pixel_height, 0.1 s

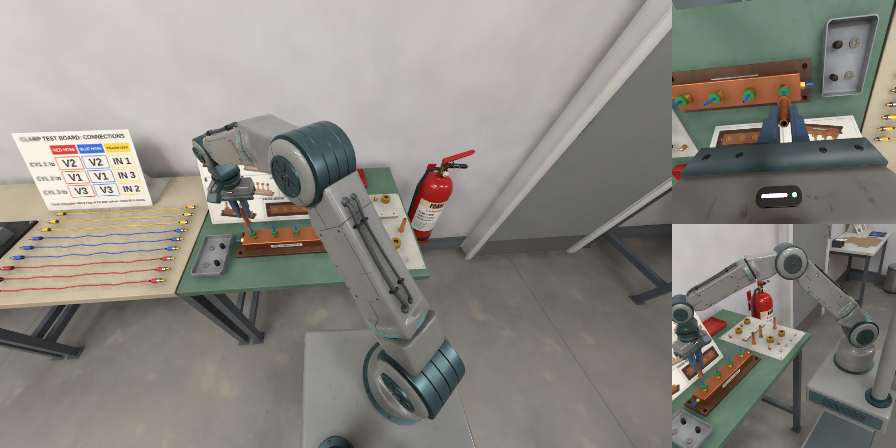R -290 513 481, 0 100 0, -100 0 -7, 15. Base. Head -2 50. Camera 678, 0 76 65, 100 0 0

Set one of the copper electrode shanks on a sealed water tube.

R243213162500500500485 B500500500 E501500
